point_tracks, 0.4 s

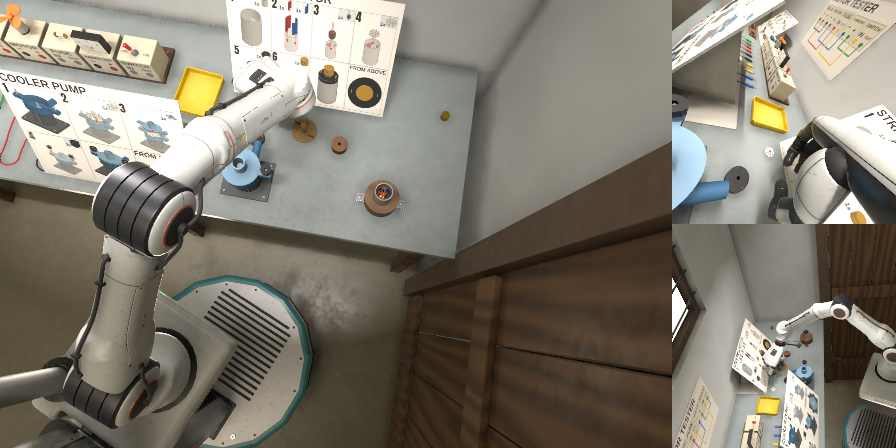R -191 -302 1124, 3 14 99, -72 -69 12, 12, tips 24 43 155, 25 90 157, 9 62 106, -14 57 93, -30 55 85. Camera 1114, 1 -21 -98
0: (251.1, 85.8, 1.005)
1: (265.7, 110.9, 1.122)
2: (257.2, 102.9, 1.126)
3: (0.024, 0.043, 0.155)
4: (0.025, 0.090, 0.157)
5: (0.009, 0.062, 0.106)
6: (-0.014, 0.057, 0.093)
7: (-0.030, 0.055, 0.085)

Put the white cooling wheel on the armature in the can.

0: (237.5, 85.7, 1.035)
1: (254.4, 102.2, 1.155)
2: (243.1, 98.3, 1.156)
3: (0.024, 0.043, 0.154)
4: (0.025, 0.090, 0.156)
5: (0.009, 0.063, 0.106)
7: (-0.030, 0.055, 0.084)
